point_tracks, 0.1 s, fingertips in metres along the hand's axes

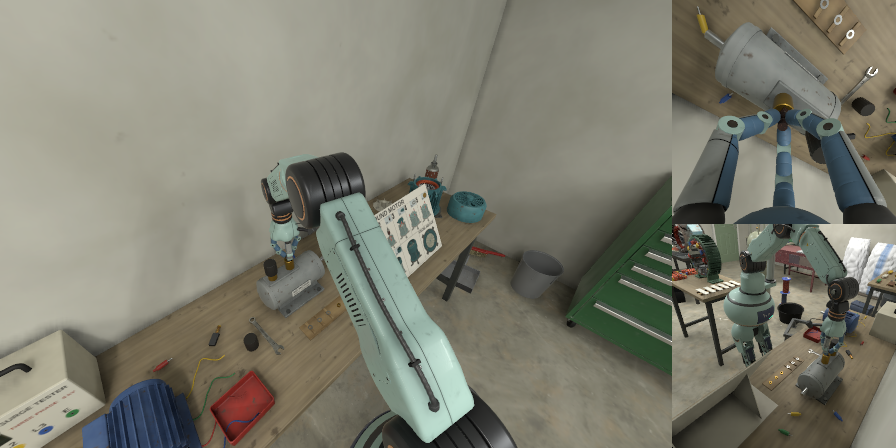R -160 101 881, 1 79 62, -64 48 -60, 10, tips 0 -14 147, 9 5 148, -12 7 147. Base. Camera 826, 0 -78 -62
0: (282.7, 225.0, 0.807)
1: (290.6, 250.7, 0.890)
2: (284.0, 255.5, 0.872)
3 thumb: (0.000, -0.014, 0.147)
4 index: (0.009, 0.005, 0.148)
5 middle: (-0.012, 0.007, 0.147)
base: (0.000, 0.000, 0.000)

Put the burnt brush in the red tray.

0: (282.7, 225.0, 0.807)
1: (289.5, 251.4, 0.887)
2: (285.1, 254.7, 0.875)
3 thumb: (0.000, -0.003, 0.143)
4 index: (0.001, 0.000, 0.141)
5 middle: (-0.002, 0.001, 0.141)
